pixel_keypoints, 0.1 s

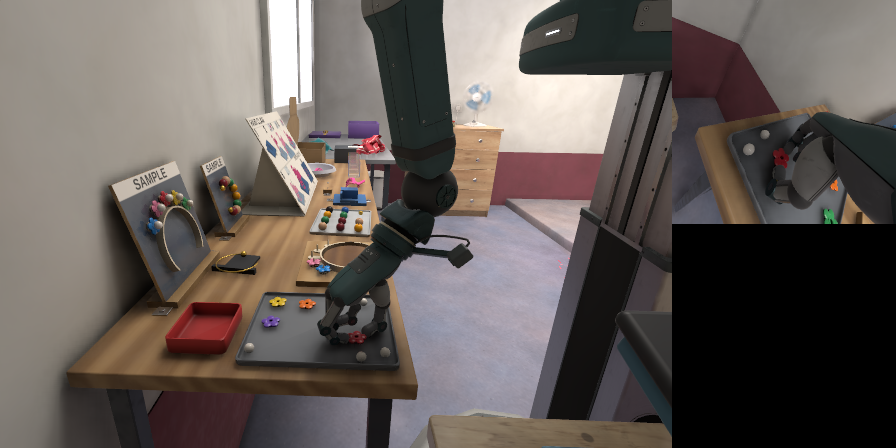R 25 165 512, -3 94 33, -91 11 -40, 10, tips 17 28 106, 18 63 108, 6 43 71. Base. Camera 327, 1 -94 -34

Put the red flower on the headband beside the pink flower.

R521559500524670498508676502t500501500i500499500m500500500 B500500500
